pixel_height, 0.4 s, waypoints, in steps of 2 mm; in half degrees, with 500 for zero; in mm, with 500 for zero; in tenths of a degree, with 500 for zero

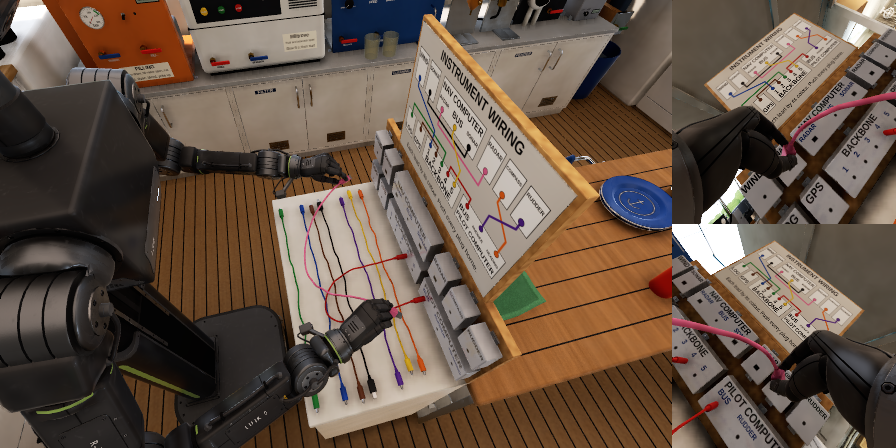R 100 659 246, 72 57 38, 41 -80 43, 4, tips 13 28 104, 13 50 106, 5 38 53, -9 36 47, -18 35 43. L 12 659 612, 81 58 0, -57 80 18, 3, tips 13 -29 104, 13 -51 105, 5 -38 52, -8 -36 47, -18 -35 42. Base. Camera 1661, -1 82 58, 100 1 0

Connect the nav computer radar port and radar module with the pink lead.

R395297497528477483496t502514496i502486494m500500499r500500500l500500500 L354187497483523472497t502484493i503517493m500500501r500500500l500500500 B500500500
